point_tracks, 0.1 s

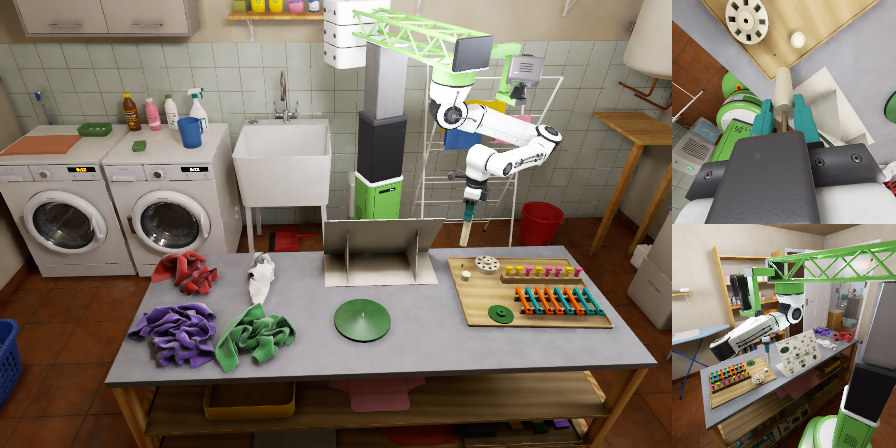R 470 -29 1519, -1 83 56, -46 49 -74, 25. Base. Camera 1074, 0 -83 -56
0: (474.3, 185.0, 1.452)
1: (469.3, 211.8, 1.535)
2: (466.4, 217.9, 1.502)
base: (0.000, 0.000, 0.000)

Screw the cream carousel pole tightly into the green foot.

0: (472.2, 171.8, 1.406)
1: (466.4, 200.9, 1.486)
2: (464.9, 205.4, 1.461)
